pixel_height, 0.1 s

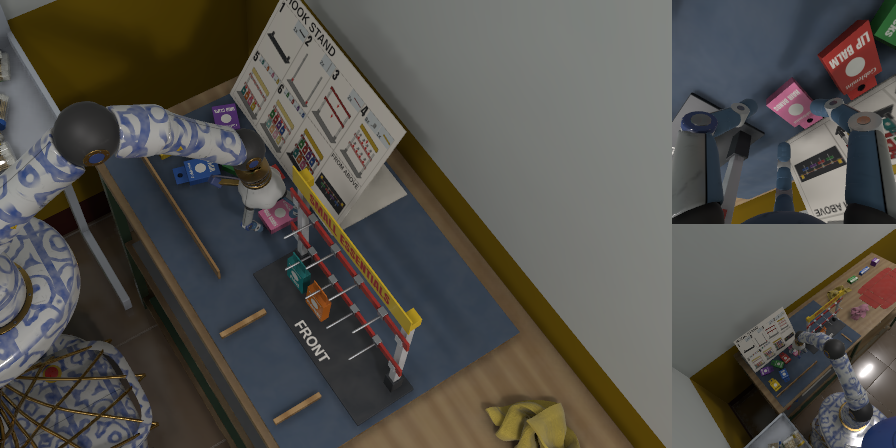R -48 1601 914, 18 98 7, 61 -17 77, 67, tips 0 -42 147, 36 21 146, -36 21 147. Base. Camera 1674, 4 87 48, 100 -5 0

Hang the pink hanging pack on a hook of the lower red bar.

R275204071497526515501t500500500i500500500m500500500 B500500500
